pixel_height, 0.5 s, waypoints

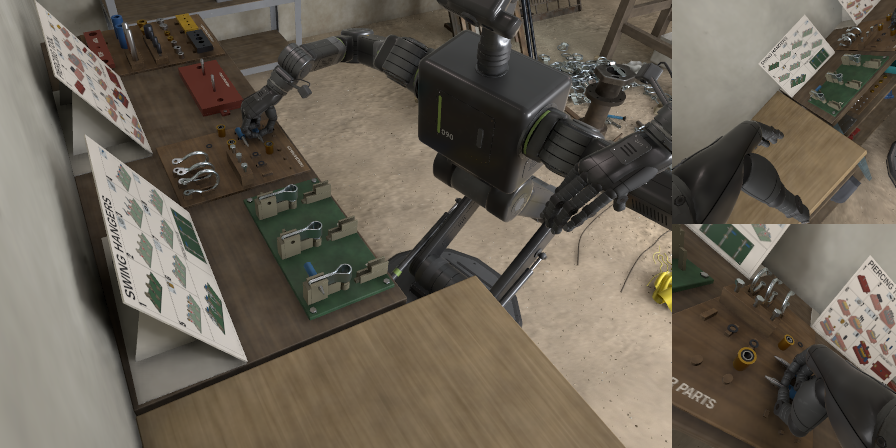R -190 861 1178, -9 99 -5, -89 -10 -45, 0, tips 18 38 105, 19 54 108, 7 44 67, -10 40 59, -21 40 54. L 382 549 584, 0 100 0, 98 0 22, 96, tips 15 12 123, 21 -106 124, 4 -106 125, -13 -107 122, -28 -104 102. Base. Camera 861, 2 71 71, 100 -2 0

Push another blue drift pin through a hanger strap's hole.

R257130032500501499501t503517490i504483487m500501496r500501498l500501498 L584209312500500500500 B500500500
